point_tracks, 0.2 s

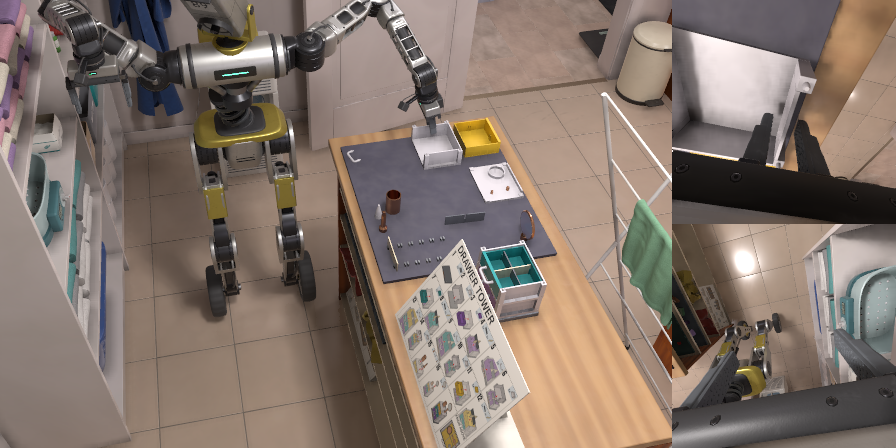R -568 -293 1778, 1 69 73, -98 16 -14, 110. L 306 -312 2332, 20 64 74, -20 -72 67, 26. Base. Camera 1547, -1 -69 -73
0: (90.5, 61.8, 1.691)
1: (129.9, 99.8, 1.787)
2: (75.6, 106.9, 1.769)
10: (426.4, 97.1, 2.242)
11: (428.4, 121.3, 2.347)
12: (432.6, 130.3, 2.316)
base: (0.000, 0.000, 0.000)

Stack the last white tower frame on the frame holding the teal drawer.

0: (90.5, 61.9, 1.691)
1: (129.9, 99.9, 1.787)
2: (75.6, 107.0, 1.769)
10: (426.1, 100.5, 2.251)
11: (428.1, 124.4, 2.356)
12: (432.3, 133.5, 2.325)
